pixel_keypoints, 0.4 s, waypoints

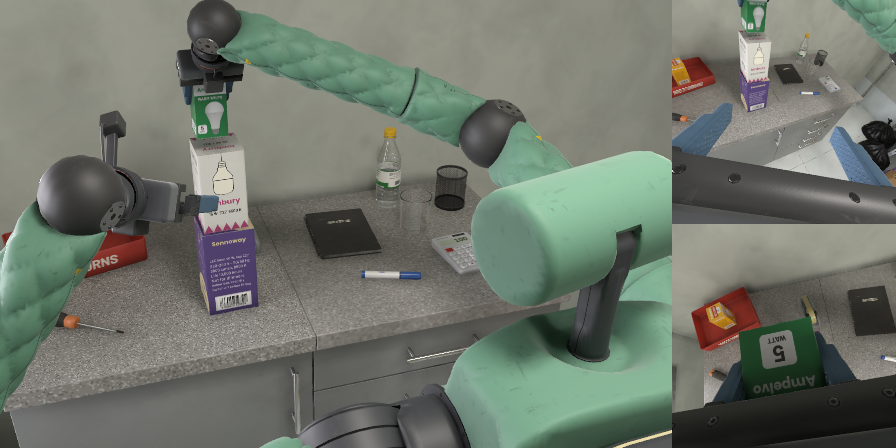R -243 -242 1395, -22 38 90, 94 -15 29, 59. L -222 -36 987, 22 -4 97, 97 15 -22, 110. Camera 946, 0 -87 -50

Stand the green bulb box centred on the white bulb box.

R380266514356322513393317512 L289458500379469500290448500
